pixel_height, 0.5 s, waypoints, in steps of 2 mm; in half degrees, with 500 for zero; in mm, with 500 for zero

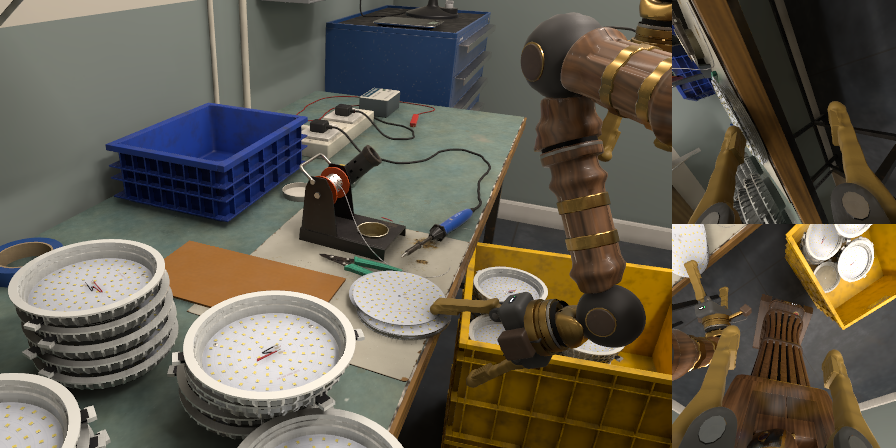R 396 235 711, 0 100 0, 92 0 38, 100. L 183 501 636, -68 57 47, 47 82 -32, 100. Camera 1239, 1 45 89, 100 -2 0

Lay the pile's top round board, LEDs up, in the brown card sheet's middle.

R634145502500500500500 L486355367505500507500
